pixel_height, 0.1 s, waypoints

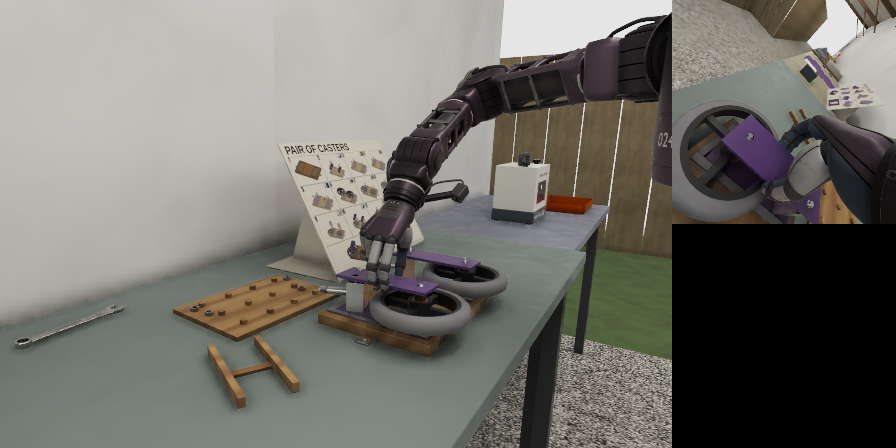R 82 225 667, -5 100 1, -55 -1 -83, 45, tips 13 9 105, 20 67 105, 6 67 105, -8 35 48, -18 35 43. Base. Camera 307, 0 21 98, 100 -1 0

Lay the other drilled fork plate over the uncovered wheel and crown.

R388280079500500500486t502524496i499487499m499488497r500499501l501499501 B500500500
